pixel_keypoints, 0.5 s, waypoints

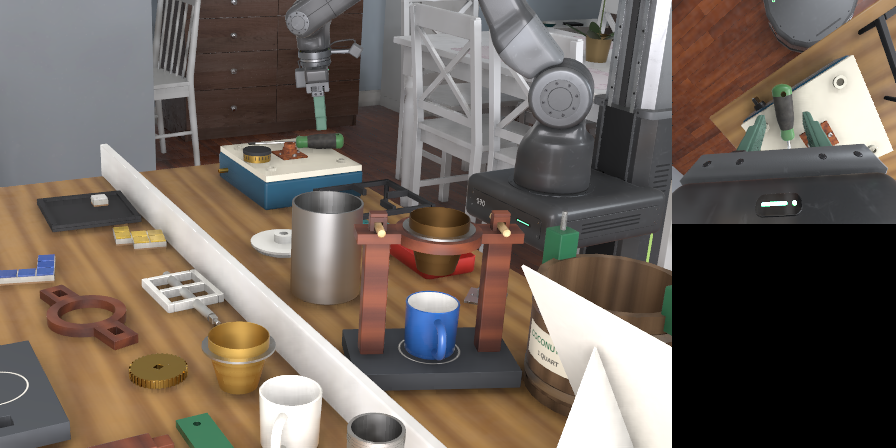R -31 -221 2022, 9 93 35, 2 35 -94, 52. Base. Camera 1403, 4 -94 -34

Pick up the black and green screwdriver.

R500248498497328495481334498 B500500500
